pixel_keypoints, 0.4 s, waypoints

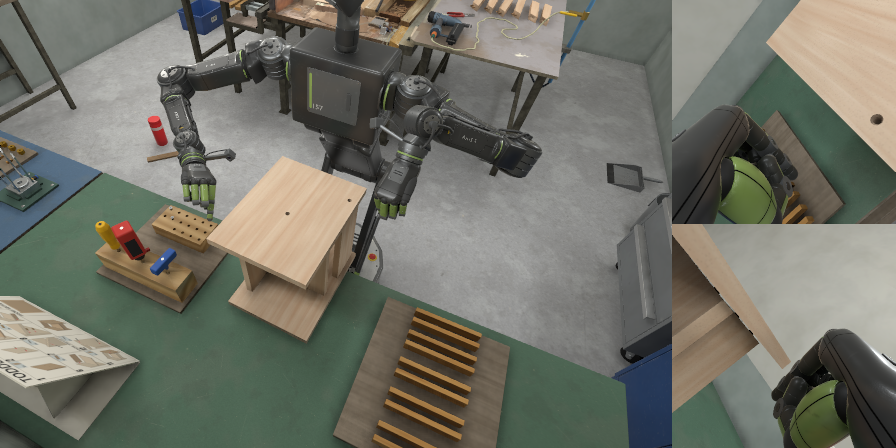R -311 -20 913, 9 100 -1, 47 -5 -88, 0, tips 22 45 81, 17 51 126, 6 43 75, -10 40 66, -23 38 62. L 116 -24 880, 2 67 74, 56 -62 55, 0, tips 21 -44 80, 18 -47 124, 6 -44 74, -10 -40 67, -22 -39 59. Base. Camera 1778, 6 -64 -77

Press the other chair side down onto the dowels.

R379383472388457496389457496t499499499i501497499m500500500r499500500l500500498 L533402498529460497523466497t500499500i499500500m500500501r500500500l500500500 B500500501
